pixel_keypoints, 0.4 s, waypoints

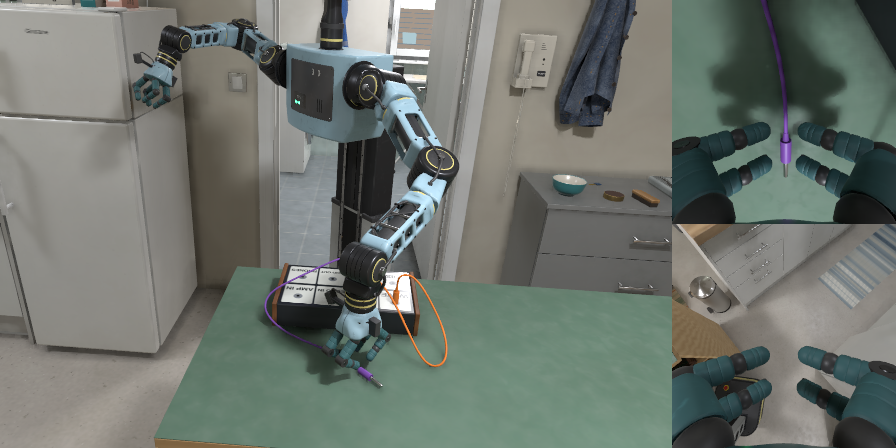R -564 -346 1491, -42 91 -2, -72 -31 62, 24, tips 19 -20 109, 19 20 109, -19 20 109, -19 -20 109. L 39 272 993, -5 91 41, 74 -25 62, 23, tips 19 19 109, 19 -19 109, -19 -19 109, -19 19 109. Base. Camera 1534, 5 -91 -41

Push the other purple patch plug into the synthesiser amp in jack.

R326269500314326498305322502t500500500i500500500m500500500r500500500 L522646514524714511512727514t500500499i500499499m500499500r500500500
